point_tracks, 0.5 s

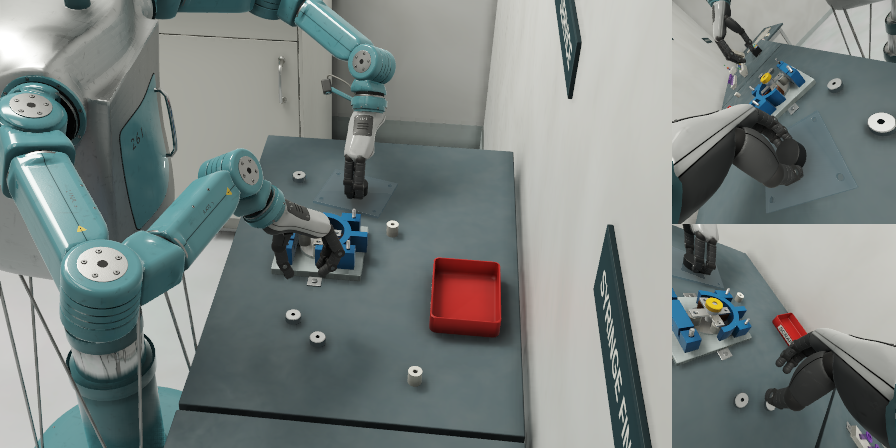R -46 67 1480, 0 80 61, 97 -14 18, 36, tips 15 21 124, 24 72 125, 7 72 125. L 38 -74 1804, 0 80 60, 12 -60 79, 36, tips 15 -21 124, 24 -72 125, 6 -72 125. Base. Camera 1062, 0 -80 -61
0: (303.0, 203.3, 1.407)
1: (286.8, 269.6, 1.475)
2: (322.5, 264.1, 1.485)
3: (0.015, 0.021, 0.124)
4: (0.024, 0.072, 0.125)
5: (0.007, 0.072, 0.125)
10: (356.5, 128.2, 1.732)
11: (356.9, 174.9, 1.827)
12: (353.8, 192.1, 1.782)
13: (0.015, -0.021, 0.124)
14: (0.024, -0.072, 0.125)
15: (0.006, -0.072, 0.125)
base: (0.000, 0.000, 0.000)

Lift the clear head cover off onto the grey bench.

0: (304.1, 198.3, 1.418)
1: (287.8, 263.7, 1.487)
2: (323.7, 259.5, 1.495)
4: (0.023, 0.072, 0.125)
10: (356.2, 130.6, 1.735)
11: (356.5, 179.3, 1.824)
12: (354.3, 192.0, 1.791)
13: (0.015, -0.028, 0.123)
14: (0.024, -0.068, 0.125)
15: (0.006, -0.068, 0.124)
